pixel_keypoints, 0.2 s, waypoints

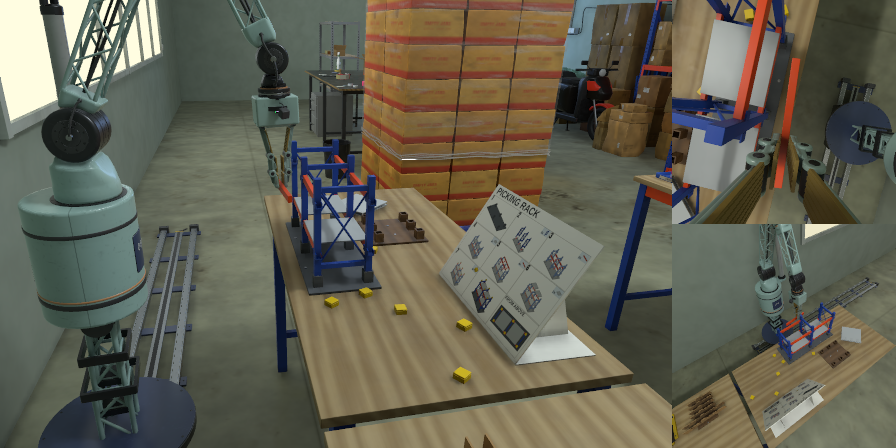R -164 -132 1467, 3 93 36, -95 13 -27, 11. Base. Camera 658, 1 -93 -37

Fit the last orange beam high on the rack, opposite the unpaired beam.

R445356526449415525442416527 B500500500
